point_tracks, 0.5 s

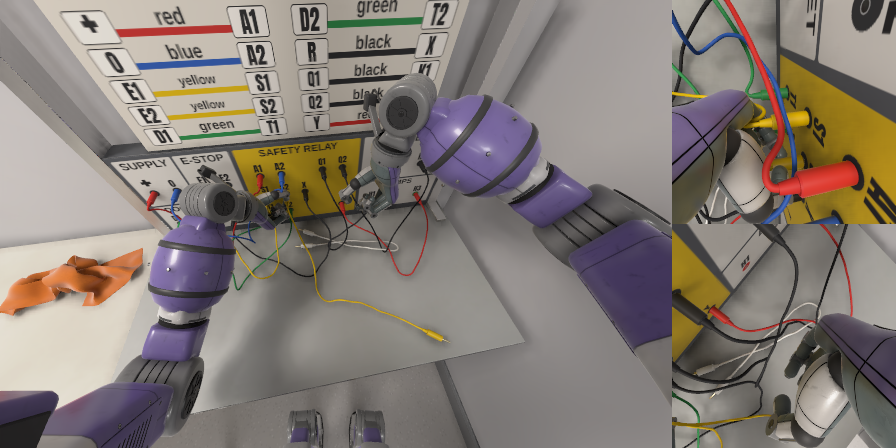R 30 -35 477, -70 56 43, 67 31 68, 11, tips 17 28 106, 17 65 108, 7 44 74, -10 40 66. L -122 -65 585, 66 -44 60, 22 -65 -73, 0, tips 13 -36 106, 18 -56 110, 6 -46 63, -10 -44 56. Base. Head 0 52. Camera 1362, 0 -62 -79
0: (395.3, 169.1, 0.425)
1: (344.4, 204.0, 0.466)
2: (353.6, 209.3, 0.487)
3: (0.017, 0.028, 0.106)
4: (0.017, 0.065, 0.108)
5: (0.007, 0.044, 0.074)
6: (-0.010, 0.040, 0.066)
10: (246.9, 218.0, 0.513)
11: (288.6, 195.4, 0.577)
12: (288.0, 201.0, 0.592)
13: (0.013, -0.036, 0.106)
14: (0.018, -0.056, 0.110)
15: (0.006, -0.046, 0.063)
16: (-0.010, -0.044, 0.056)
base: (0.000, 0.000, 0.000)
head: (-0.001, 0.908)

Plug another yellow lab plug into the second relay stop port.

0: (394.9, 168.8, 0.426)
1: (344.2, 203.6, 0.468)
2: (353.4, 209.0, 0.489)
6: (-0.010, 0.041, 0.065)
10: (247.1, 214.6, 0.519)
11: (288.2, 192.5, 0.584)
12: (287.7, 198.1, 0.599)
13: (0.020, -0.057, 0.093)
14: (0.023, -0.035, 0.094)
